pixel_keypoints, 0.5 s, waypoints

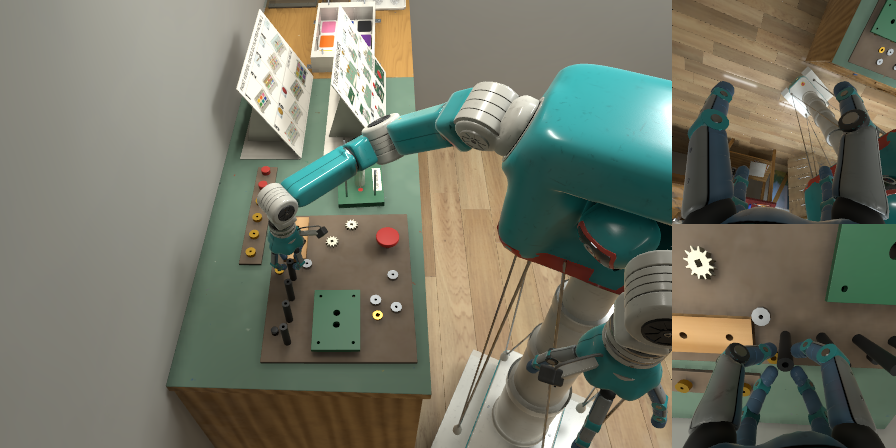R -113 90 1337, 6 62 78, -69 59 -42, 26, tips 0 -20 123, 19 0 123, 0 20 123, -19 0 123. L 313 204 662, 6 63 77, -87 -34 35, 126, tips 0 73 123, 73 0 123, 0 -73 123, -73 0 123. Base. Camera 1165, -6 -63 -77

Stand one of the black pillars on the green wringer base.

R447509501459547500448561503t500505500i495500500m500495500r504500500 L790681500 B500500500
